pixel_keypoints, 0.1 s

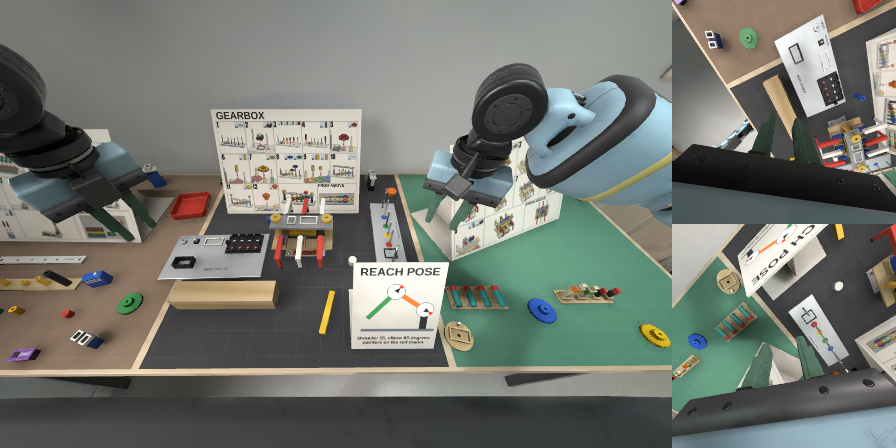R 203 -10 428, -1 65 76, -91 -33 27, 34. L -328 4 369, 1 65 76, 60 -61 52, 24. Base. Head 0 49. Camera 1307, 0 -66 -76

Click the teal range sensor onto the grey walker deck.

R673411445650501457618488454 L236409500 B500500500
